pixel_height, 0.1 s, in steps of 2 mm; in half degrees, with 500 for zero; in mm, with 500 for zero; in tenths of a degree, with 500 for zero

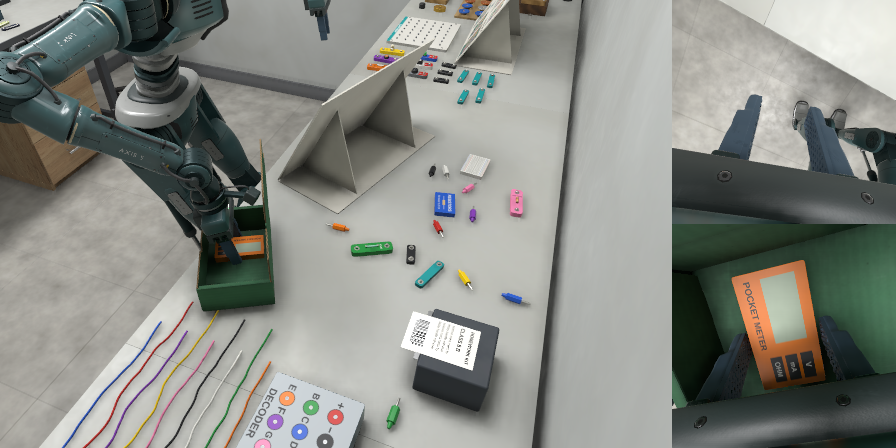R -209 740 732, 22 98 3, 13 0 -99, 62. L -34 609 1521, 15 99 -1, -13 1 -99, 40. Base. Camera 1558, 0 68 73, 100 0 0

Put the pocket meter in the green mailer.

R235245409500500500507 L324032475 B500500500
